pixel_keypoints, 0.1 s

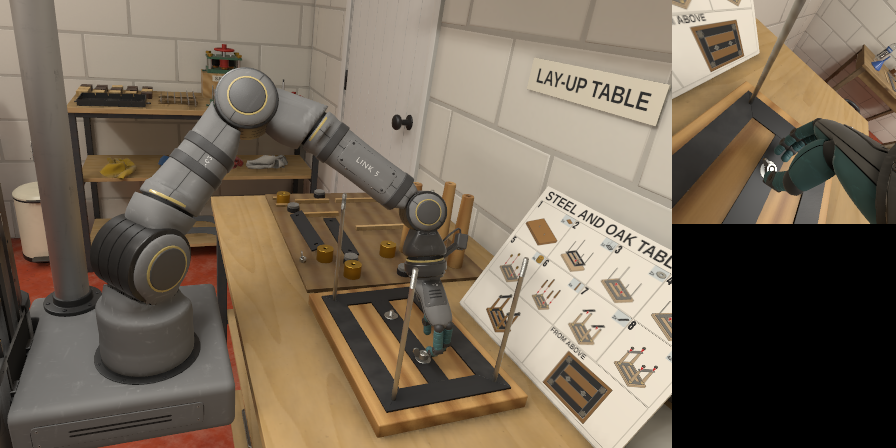R 157 190 845, -6 76 65, 19 65 -73, 24, tips 14 21 105, 20 57 105, 5 57 105. Base. Camera 571, 9 -91 -40

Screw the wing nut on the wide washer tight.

R620592511581652493604680510t498501500i500500500m500500500 B500500500
